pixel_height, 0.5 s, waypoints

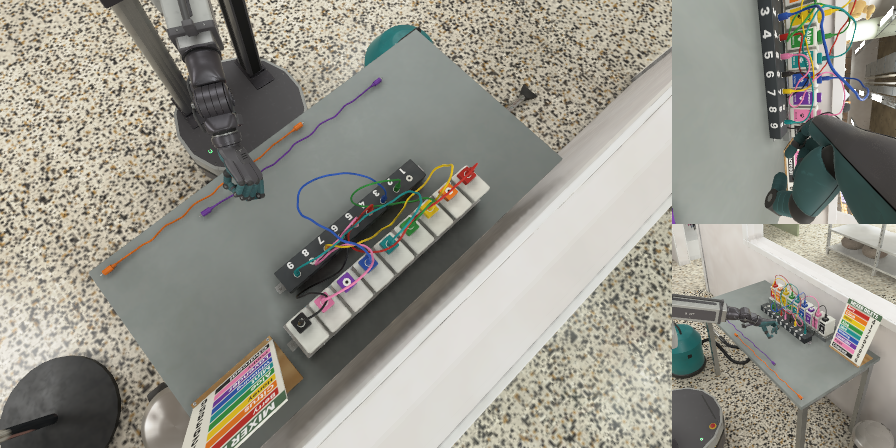R -218 830 300, -36 73 -58, 86 1 -52, 8, tips 18 29 104, 18 67 105, 6 36 87, -9 32 79, -18 33 71. Base. Camera 948, 2 96 27, 100 -2 0

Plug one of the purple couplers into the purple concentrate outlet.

R198208064502538495500t500499500i500500500m500500500r500500499l501500500 B500500500
